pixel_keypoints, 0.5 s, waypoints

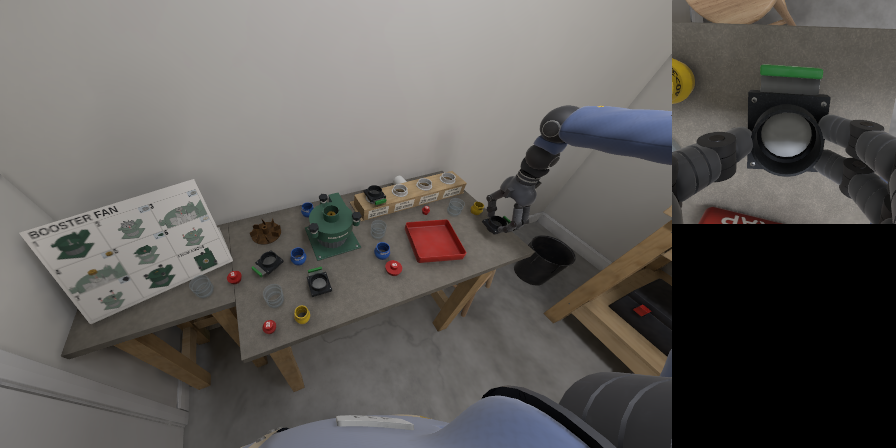R 590 -15 912, 0 68 73, 32 69 -65, 48, tips 0 -35 176, 15 36 178, -15 36 178. Base. Camera 1535, -1 -69 -73

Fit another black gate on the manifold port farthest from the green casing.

R660413545644447535645460546t500519494i500484496m500484496 B500500500
